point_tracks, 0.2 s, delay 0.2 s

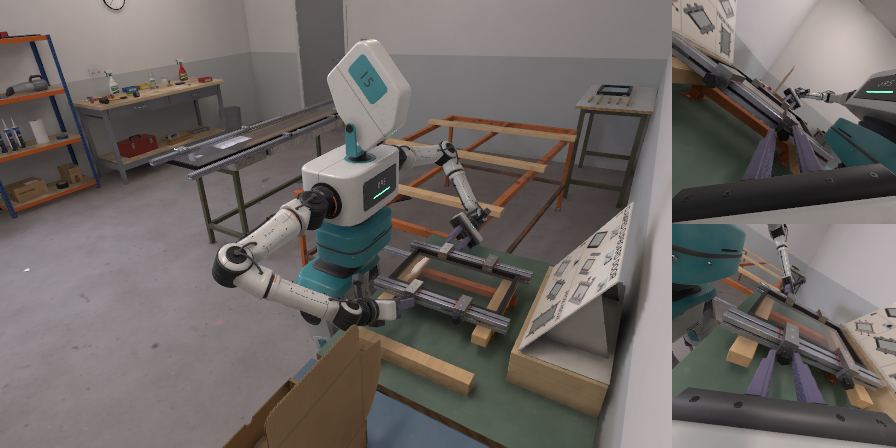R 198 227 1224, 66 1 75, 75 -8 -66, 31. L 407 81 1482, -57 41 -71, -60 -80 2, 31. Base. Camera 880, -5 -88 -47
0: (379.2, 306.9, 1.134)
1: (396.0, 300.9, 1.240)
2: (410.9, 301.6, 1.207)
10: (463.2, 231.8, 1.567)
11: (446.6, 240.4, 1.482)
12: (455.4, 252.1, 1.481)
base: (0.000, 0.000, 0.000)

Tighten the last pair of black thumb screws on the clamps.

0: (373.8, 307.9, 1.146)
1: (398.6, 303.3, 1.237)
2: (407.6, 299.7, 1.210)
10: (463.4, 231.7, 1.566)
11: (449.6, 241.4, 1.477)
12: (452.8, 251.1, 1.486)
